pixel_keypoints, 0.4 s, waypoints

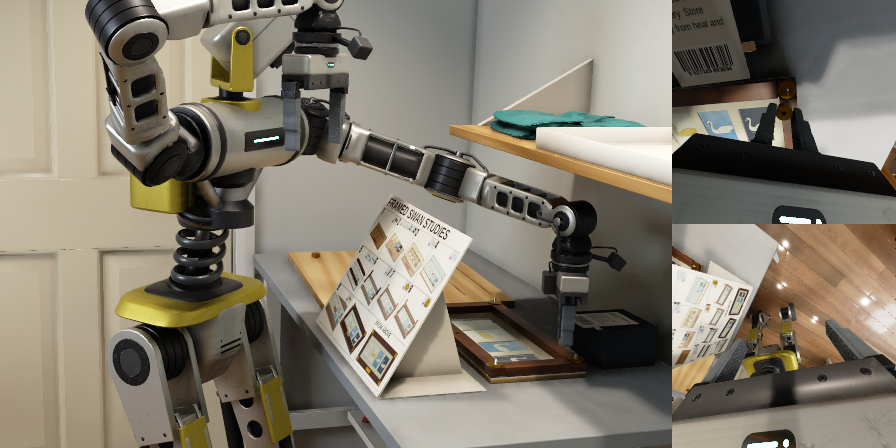R -31 -124 1426, -3 98 20, -50 16 -85, 110. L 402 196 1726, -2 98 20, -7 20 -98, 22. Base. Camera 600, 3 -98 -20

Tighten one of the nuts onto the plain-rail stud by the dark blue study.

R480246500 L738568501734671503732662498 B500500500
